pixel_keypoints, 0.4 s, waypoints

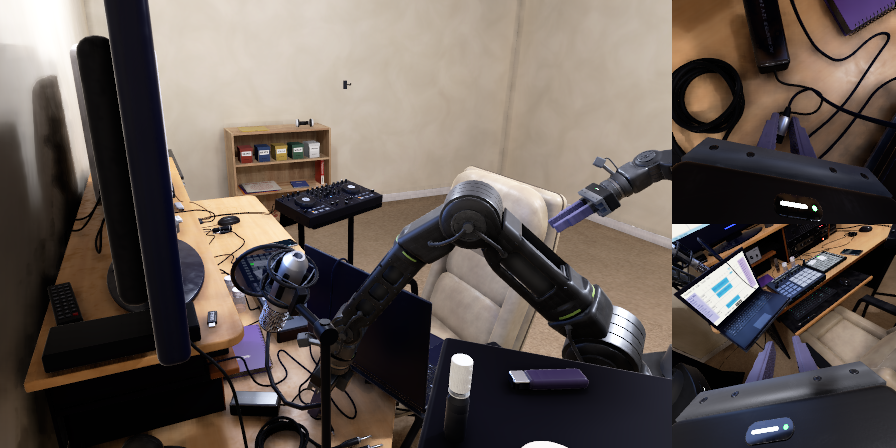R 588 1 1258, -79 56 24, 9 -29 95, 31. L -43 414 1073, -28 82 49, 46 -34 82, 20. Camera 771, 0 -94 -34

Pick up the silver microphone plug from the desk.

R758461497720502499714496494 L495717502483764496480773511
